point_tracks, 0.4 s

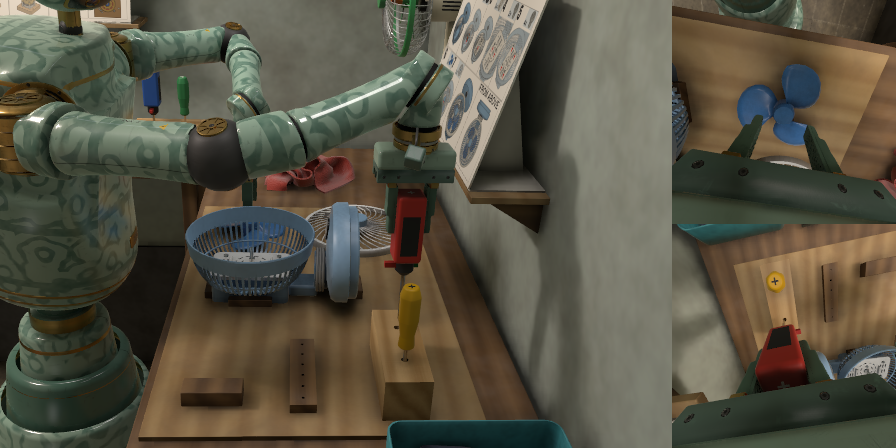R 107 -1 1038, -4 91 42, -99 0 -11, 42. L -187 -49 1509, -4 90 43, 2 -43 90, 58. Base. Camera 700, 4 -90 -43
0: (414.4, 145.8, 0.988)
1: (427.3, 222.6, 1.041)
2: (386.6, 222.7, 1.034)
10: (248.1, 147.6, 1.457)
11: (251.3, 193.2, 1.544)
12: (246.5, 207.5, 1.473)
base: (0.000, 0.000, 0.000)

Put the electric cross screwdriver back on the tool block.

0: (411.4, 162.0, 0.998)
1: (421.1, 237.2, 1.051)
2: (387.4, 237.4, 1.045)
10: (248.0, 147.6, 1.457)
11: (251.3, 193.2, 1.544)
12: (246.4, 207.4, 1.473)
